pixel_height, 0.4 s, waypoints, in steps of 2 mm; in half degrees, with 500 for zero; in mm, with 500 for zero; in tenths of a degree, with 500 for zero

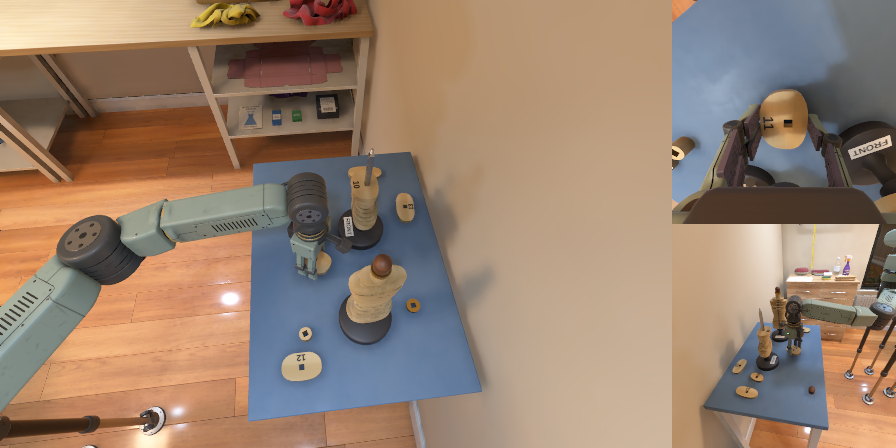R -43 705 317, 0 100 0, 39 0 92, 57. Base. Camera 1518, 1 86 51, 100 -1 0

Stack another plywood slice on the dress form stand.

R284269451500514500494
